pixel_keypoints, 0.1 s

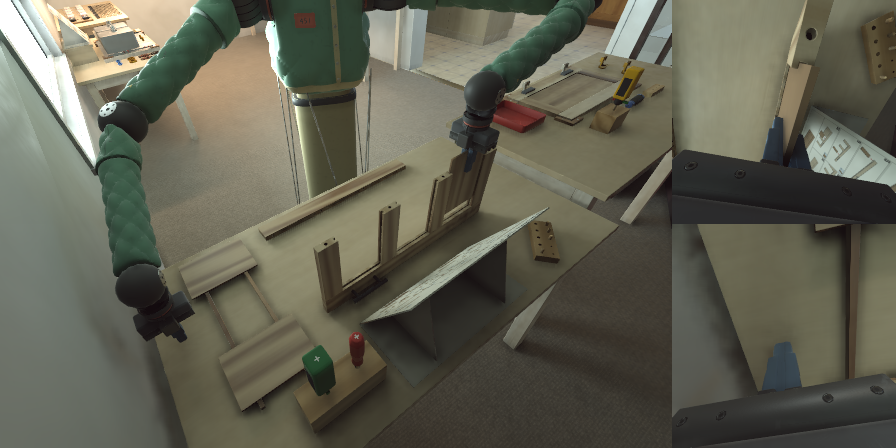R -380 274 821, 6 72 69, 80 -45 40, 0. L 357 -159 921, 6 72 70, 59 54 -61, 5. Base. Camera 782, -7 -72 -69

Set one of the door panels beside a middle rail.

R324625500339670498350660501 L636367522629425523623422517
